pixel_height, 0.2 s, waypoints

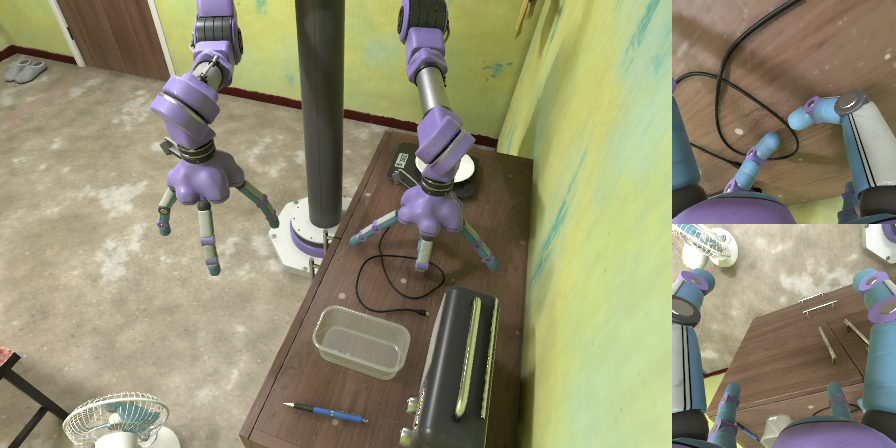R -237 628 588, 0 100 0, 100 0 9, 195, tips 0 -110 179, 109 0 179, 0 109 179, -109 0 179. L 183 712 568, -3 99 -15, 22 15 96, 22, tips 0 21 163, 146 0 157, 0 -21 163, -146 0 157. Camera 720, 0 73 69, 100 0 0

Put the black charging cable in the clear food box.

R219224092 L420259002500500501501t500500500i499500501m500500500r501500501
